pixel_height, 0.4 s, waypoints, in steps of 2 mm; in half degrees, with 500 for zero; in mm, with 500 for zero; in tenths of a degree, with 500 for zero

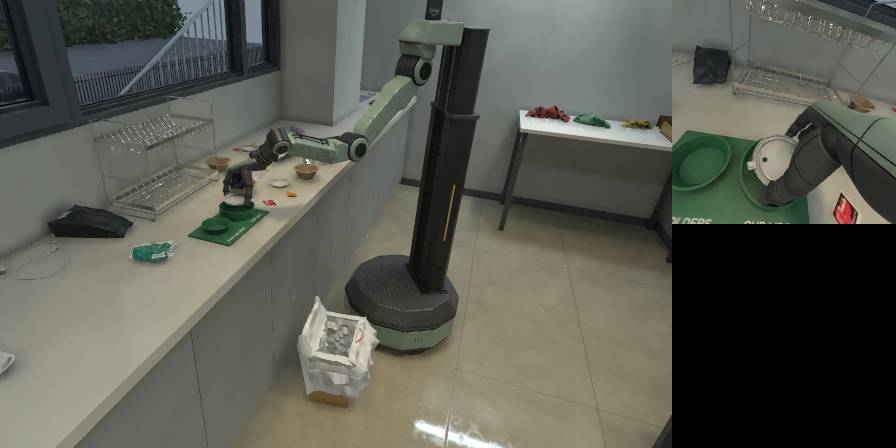R -330 652 1415, -20 94 -28, -81 0 58, 60, tips 20 0 149, 19 106 150, 8 52 83, -14 49 74. Base. Camera 1534, 2 47 88, 100 -4 0

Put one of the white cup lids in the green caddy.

R235198437500500500485t500504500i500497500m500500500r500500501 B500500500
